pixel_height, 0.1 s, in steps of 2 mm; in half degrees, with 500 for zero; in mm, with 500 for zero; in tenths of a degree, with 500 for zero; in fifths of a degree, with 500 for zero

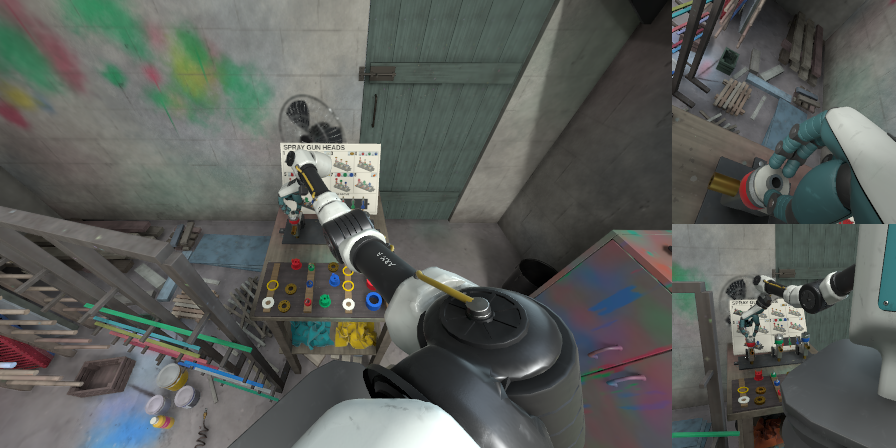R -161 575 633, 0 100 0, -98 0 19, 18, tips 15 30 124, 24 63 125, 6 63 125, -10 40 66, -22 39 60. Base. Head -40 45. Camera 1538, 0 71 70, 100 0 0

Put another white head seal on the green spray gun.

R292208484500500500501t500500500i499501500m500501500r499500500l500500500 B500500500
